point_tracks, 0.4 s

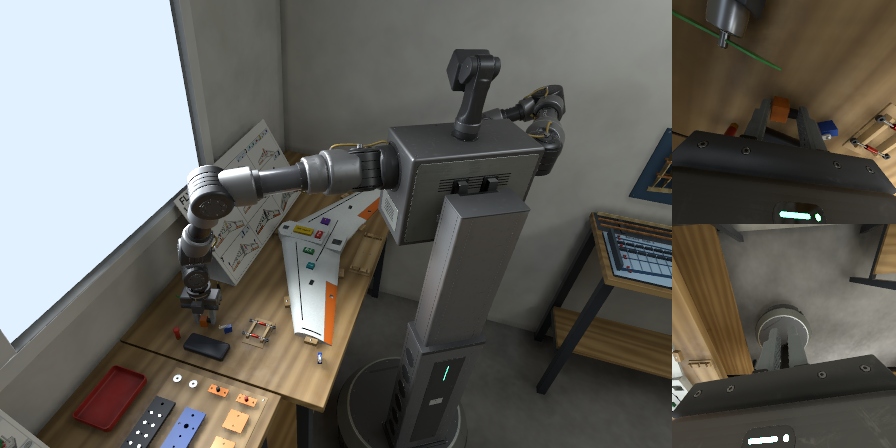R 502 -120 1705, -4 78 62, 99 12 -8, 12. L -407 297 1349, -5 78 62, 100 6 -1, 38. Base. Camera 1116, 4 -78 -62
0: (469.3, 166.3, 1.630)
1: (458.0, 192.1, 1.706)
2: (466.2, 193.0, 1.704)
10: (198.9, 291.9, 1.275)
11: (213.8, 318.8, 1.349)
12: (195.5, 317.5, 1.349)
base: (0.000, 0.000, 0.000)

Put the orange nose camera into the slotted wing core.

0: (469.3, 166.3, 1.630)
1: (458.1, 192.1, 1.707)
2: (466.2, 193.0, 1.704)
10: (198.5, 288.7, 1.268)
11: (207.7, 315.4, 1.342)
12: (201.1, 315.1, 1.342)
